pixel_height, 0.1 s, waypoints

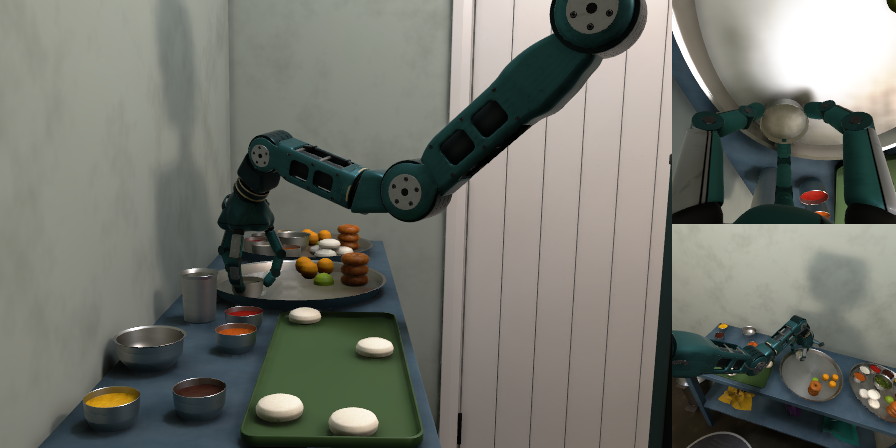R -157 289 1224, 0 100 0, 73 0 -68, 53, tips 0 -35 152, 31 18 153, -30 17 153. Base. Camera 323, 0 15 99, 100 -1 0

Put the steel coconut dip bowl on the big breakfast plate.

R246274043500500500509t500494500i505503500m495503500 B501500500
